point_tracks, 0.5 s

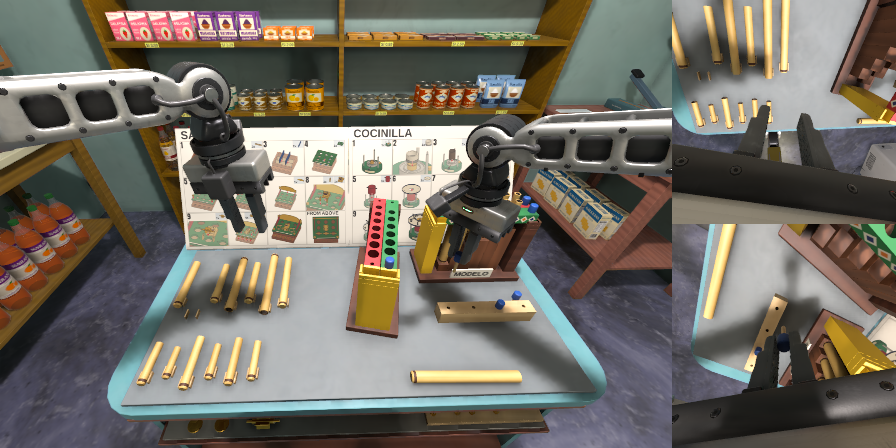R 223 53 519, 3 79 61, -63 -46 62, 14. L -144 0 481, 12 78 61, 98 1 -21, 32. Base. Head 0 39. Camera 552, 0 -78 -63
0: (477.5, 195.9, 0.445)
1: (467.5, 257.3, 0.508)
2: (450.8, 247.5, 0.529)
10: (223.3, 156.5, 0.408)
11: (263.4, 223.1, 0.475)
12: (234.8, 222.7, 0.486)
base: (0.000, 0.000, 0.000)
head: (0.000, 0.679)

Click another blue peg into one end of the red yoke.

0: (418.7, 161.5, 0.390)
1: (411.2, 232.8, 0.458)
2: (403.2, 225.7, 0.472)
10: (223.3, 156.6, 0.408)
11: (263.4, 223.2, 0.476)
12: (234.8, 222.8, 0.486)
